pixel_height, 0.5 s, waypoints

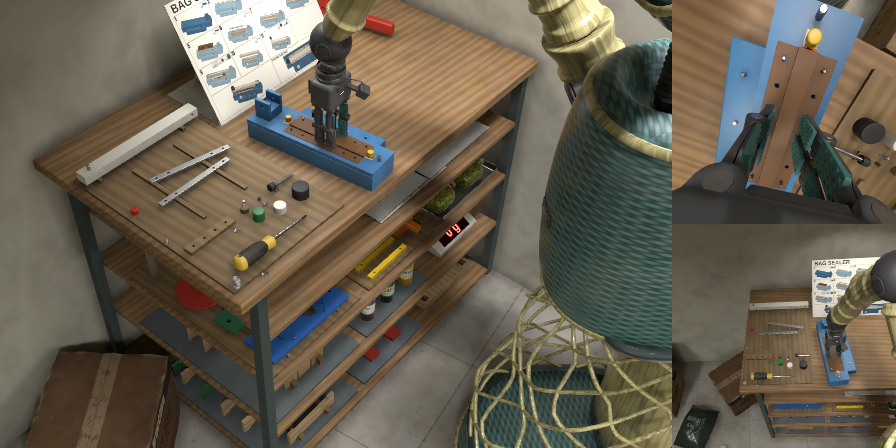R -5 1198 1507, 0 100 0, -56 0 -83, 33. Base. Camera 1276, 0 70 71, 100 0 0

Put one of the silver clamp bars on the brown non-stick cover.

R327126096500496500505 B500500500
